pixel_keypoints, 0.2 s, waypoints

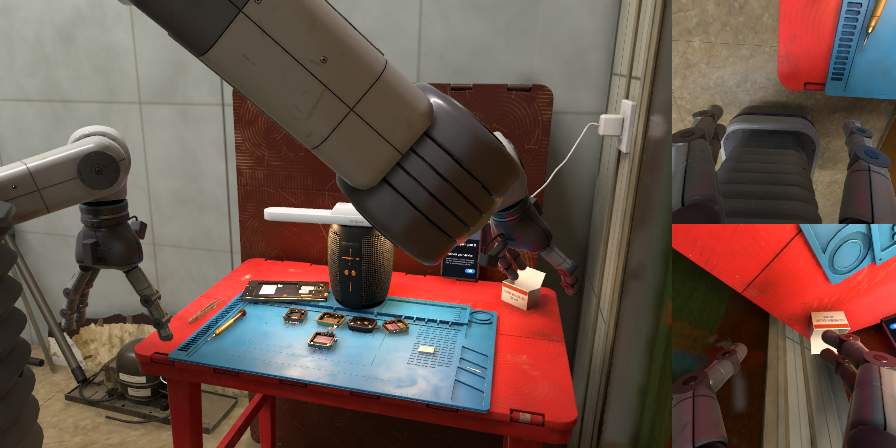R 323 83 893, 49 68 54, -57 -23 79, 83, tips 0 -51 146, 12 49 147, -12 49 147. L -305 139 796, 0 96 28, 96 8 -27, 126, tips 0 75 145, 12 -74 147, -12 -74 147. Camera 419, 0 -96 -28

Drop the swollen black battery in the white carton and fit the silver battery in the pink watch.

R671517501727600510667570508t500499500i500501500m500501500 L273525500
